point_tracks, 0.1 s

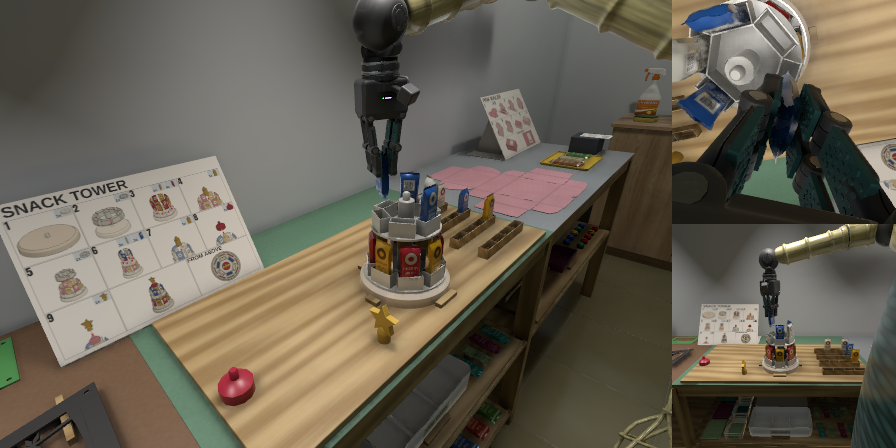R 84 -111 662, 7 90 43, -97 16 -19, 15. Base. Camera 1246, -5 -91 -42
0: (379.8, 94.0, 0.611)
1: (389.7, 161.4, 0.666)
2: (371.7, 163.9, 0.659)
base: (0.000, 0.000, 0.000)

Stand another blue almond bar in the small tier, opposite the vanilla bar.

0: (380.5, 95.9, 0.613)
1: (387.8, 163.5, 0.667)
2: (373.4, 165.3, 0.662)
